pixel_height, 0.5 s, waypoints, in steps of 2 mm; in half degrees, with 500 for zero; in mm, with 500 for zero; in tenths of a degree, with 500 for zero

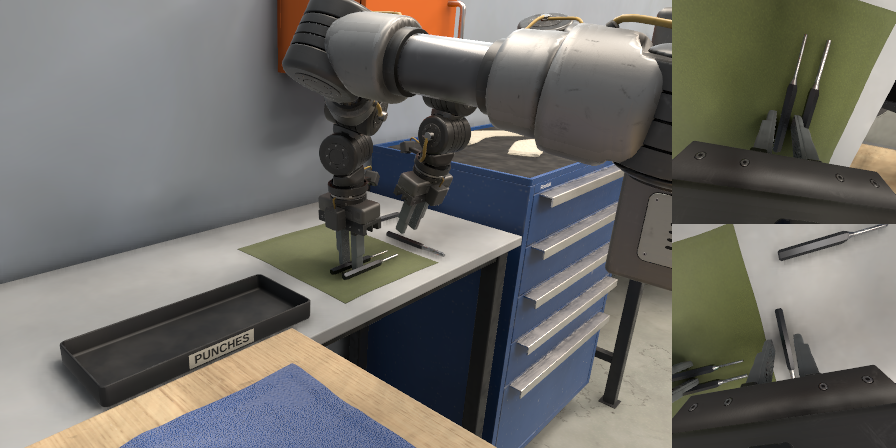R 157 375 1066, -22 94 25, 75 0 67, 27. L 39 401 935, 7 99 8, 70 0 -72, 22. Base. Camera 1267, 1 33 94, 100 -3 0

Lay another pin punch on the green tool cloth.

R406235433500499500500 L347245450503500496498
